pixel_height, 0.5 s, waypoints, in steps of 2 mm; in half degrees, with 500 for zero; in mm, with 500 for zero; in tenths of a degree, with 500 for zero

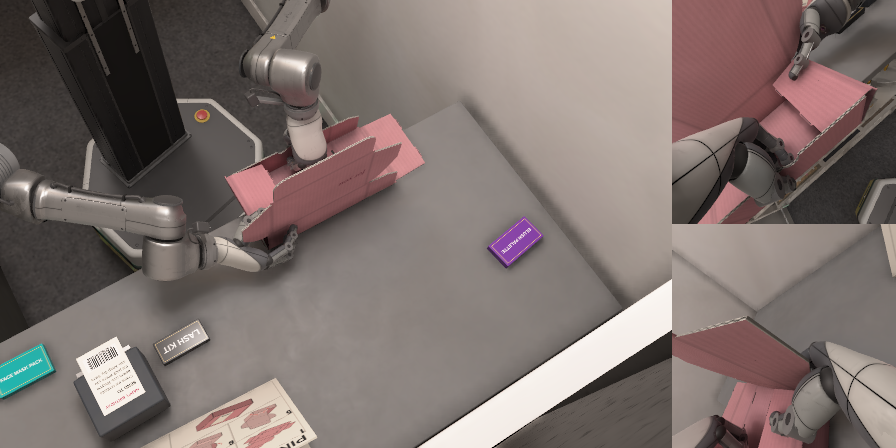R -48 1246 535, 53 24 81, 71 41 -58, 39, tips 15 26 133, 25 78 135, 7 84 135, -11 88 132. L -21 1285 698, -15 95 27, -40 -31 86, 0, tips 17 -39 134, 28 -53 133, 7 -52 131, -11 -50 129. Base. Camera 2170, 5 92 39, 100 -5 0

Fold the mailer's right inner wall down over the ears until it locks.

R272220466502493501504t500497500i500503499m500504500r500505500 L294156442501500501501t501465484i494511494m498509495r500498501 B500500500
